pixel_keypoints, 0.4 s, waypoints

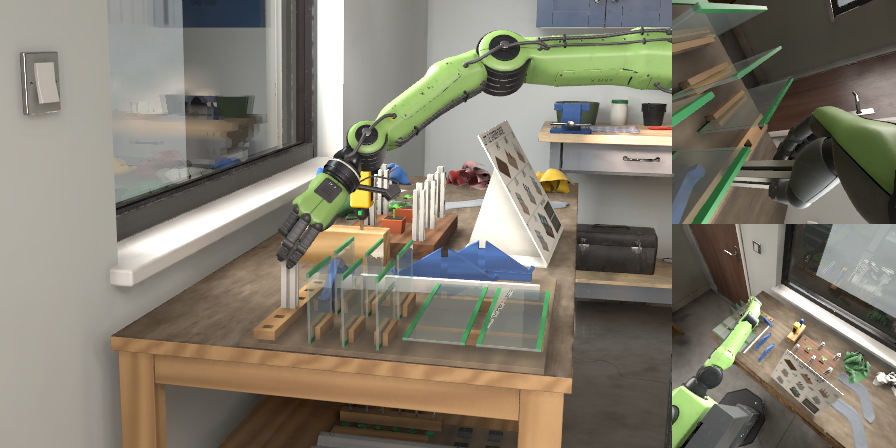R -72 50 1501, -56 77 31, -26 19 -95, 20, tips 15 29 125, 24 64 126, 6 64 125, -10 41 59. Base. Camera 451, 0 -98 -19

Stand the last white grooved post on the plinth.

R496430496458515492452520501t501507498i499496499m500497499r500500500 B500500500
